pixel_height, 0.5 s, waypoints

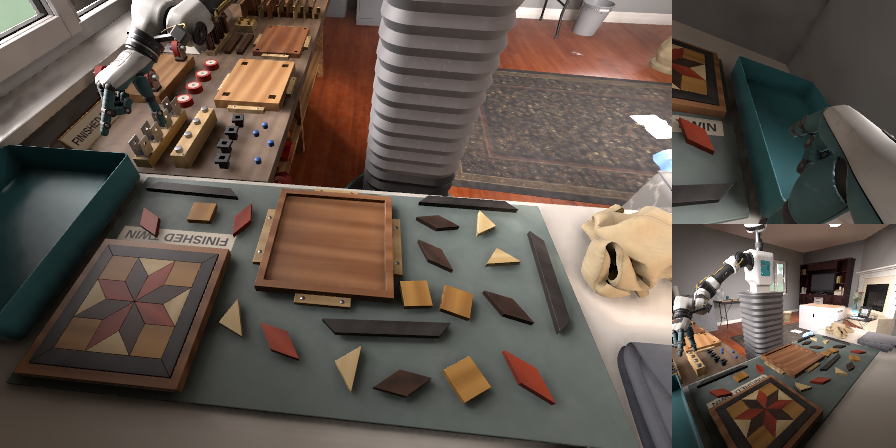R -416 388 583, -6 95 -31, -58 -28 -76, 72, tips 15 -12 123, 16 106 124, 6 44 75, -10 40 66, -22 39 60. Base. Camera 538, 1 77 64, 100 -1 0

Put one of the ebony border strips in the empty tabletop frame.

R167153102532460502499t500500500i500500500m500500500r500500501l500500500 B500500500
